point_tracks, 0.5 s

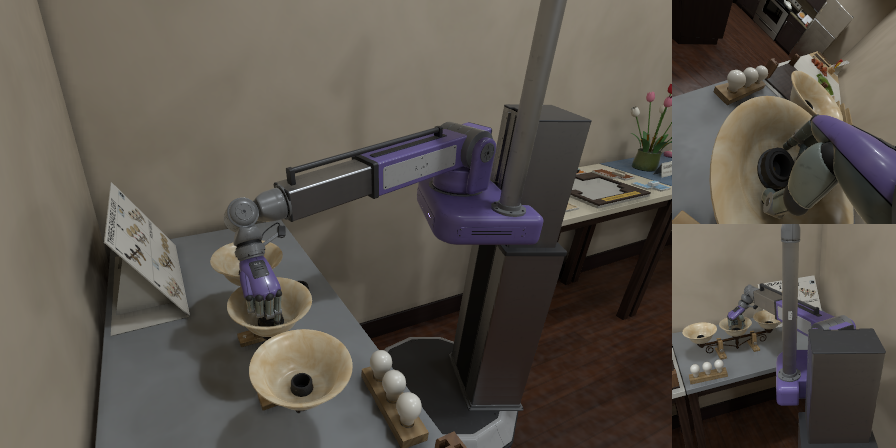R -145 202 906, -1 90 44, 48 40 -78, 36, tips 15 10 122, 15 85 123, 6 36 87, -8 31 78, -18 32 71. Base. Camera 726, 1 -90 -44
0: (266.3, 268.5, 0.853)
1: (265.2, 307.4, 0.928)
2: (274.1, 321.9, 0.884)
3: (0.015, 0.010, 0.122)
4: (0.015, 0.085, 0.123)
5: (0.006, 0.036, 0.087)
6: (-0.008, 0.031, 0.078)
7: (-0.018, 0.032, 0.071)
base: (0.000, 0.000, 0.000)

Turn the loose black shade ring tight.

0: (266.1, 268.3, 0.853)
1: (266.2, 308.7, 0.924)
2: (272.7, 320.2, 0.889)
3: (0.015, 0.019, 0.122)
4: (0.015, 0.075, 0.123)
6: (-0.009, 0.031, 0.077)
7: (-0.018, 0.032, 0.070)
